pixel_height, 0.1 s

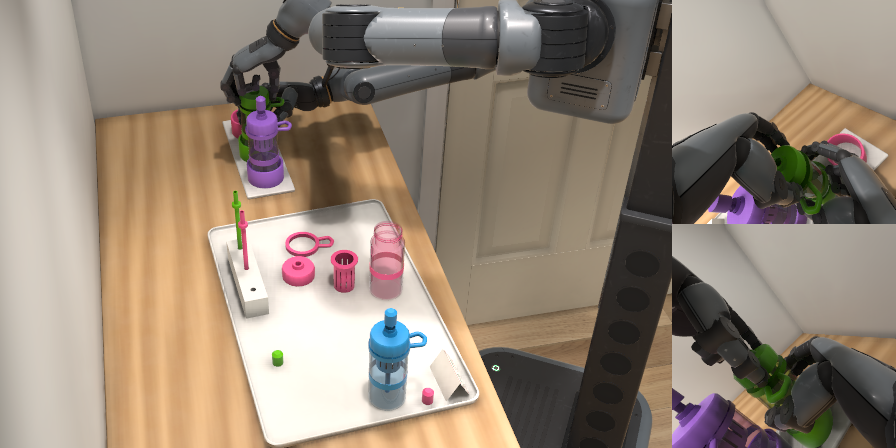R -163 1094 1645, -57 25 -78, -81 0 59, 50, tips 17 11 124, 26 77 124, 6 79 125, -14 43 56. L -163 1035 1644, 0 100 -2, 100 0 10, 51, tips 17 -12 124, 26 -79 125, 6 -80 124, -13 -40 63. Camera 1183, 0 64 77, 100 0 0

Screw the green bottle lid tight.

R255119089500500500485t502530495i499486498m500484496r500500500 L253094148501551499485t500484498i499509499m500508498r500500498
